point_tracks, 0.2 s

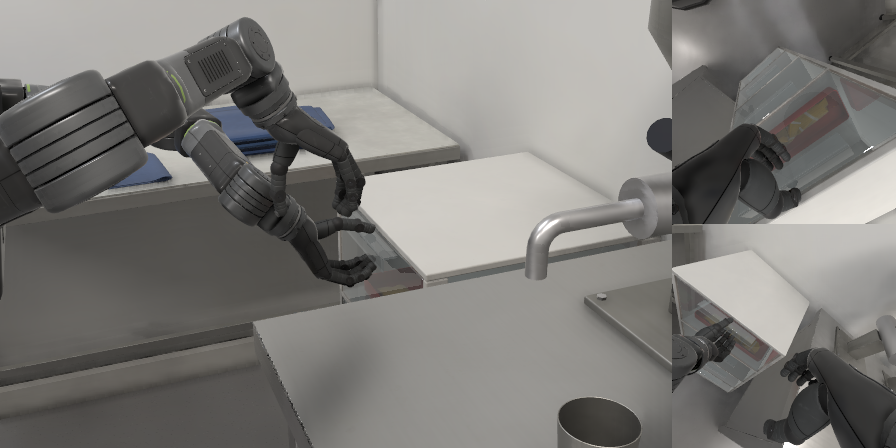R -32 -26 1063, -5 92 38, 94 -8 32, 63, tips 15 8 124, 21 85 125, 4 86 125, -12 86 122, -28 88 109. L 47 36 1315, 94 -6 32, 7 -92 -38, 35, tips 15 -17 124, 20 -70 126, 4 -65 125, -13 -69 121, -27 -72 109. Base. Camera 749, -3 -91 -41
0: (314.3, 112.1, 1.017)
1: (279.3, 205.1, 1.050)
2: (340.4, 200.5, 1.076)
3: (0.015, 0.008, 0.124)
4: (0.021, 0.085, 0.125)
5: (0.004, 0.086, 0.125)
6: (-0.012, 0.086, 0.122)
7: (-0.028, 0.088, 0.109)
10: (292.0, 251.3, 1.276)
11: (365.7, 229.6, 1.304)
12: (362.9, 261.3, 1.325)
13: (0.015, -0.017, 0.124)
14: (0.020, -0.070, 0.126)
15: (0.004, -0.065, 0.125)
16: (-0.013, -0.069, 0.121)
17: (-0.027, -0.072, 0.109)
base: (0.000, 0.000, 0.000)

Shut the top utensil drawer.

0: (314.4, 112.1, 1.017)
1: (279.5, 205.1, 1.050)
2: (340.5, 200.4, 1.076)
6: (-0.012, 0.086, 0.121)
10: (280.3, 252.3, 1.271)
11: (355.3, 222.1, 1.293)
12: (351.1, 270.8, 1.326)
13: (0.015, -0.002, 0.123)
14: (0.020, -0.082, 0.125)
15: (0.004, -0.080, 0.125)
16: (-0.013, -0.081, 0.121)
17: (-0.027, -0.081, 0.109)
